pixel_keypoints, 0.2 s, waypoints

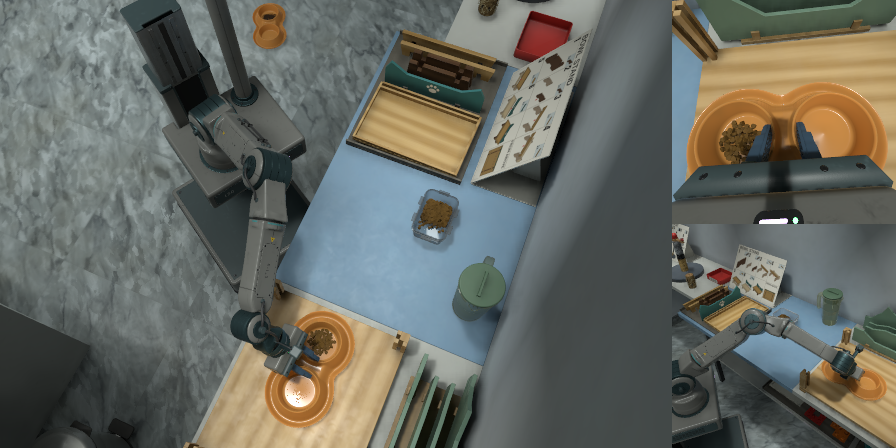R -64 349 1417, 56 55 62, -42 83 -35, 34. Base. Camera 1502, -4 -39 -92

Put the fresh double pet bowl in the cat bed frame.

R443680501479692503467729500 B500500500
